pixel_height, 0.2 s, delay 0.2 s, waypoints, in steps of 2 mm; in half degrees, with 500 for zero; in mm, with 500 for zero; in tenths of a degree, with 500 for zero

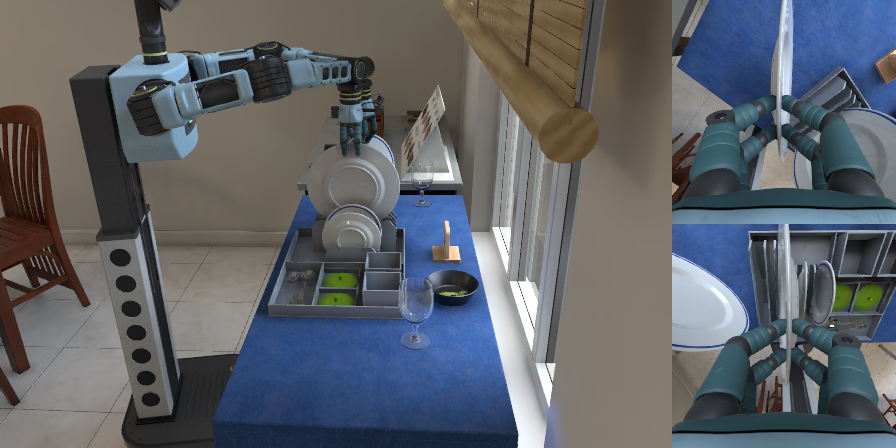R 22 513 1598, -1 100 -2, -10 -2 -99, 0, tips 18 -1 129, 19 14 129, -19 13 129, -19 -2 128. L 60 547 1792, 0 100 0, 63 1 -77, 0, tips 18 2 129, 19 -13 128, -19 -12 128, -19 2 129. Base. Camera 1591, -2 42 91, 100 4 0

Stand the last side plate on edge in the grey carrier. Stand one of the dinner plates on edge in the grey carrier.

R351162518502501499500t500520486i500475488m500475487r500529476 L361139523499500500500t500484489i500522490m500520490r500472478 B500500500
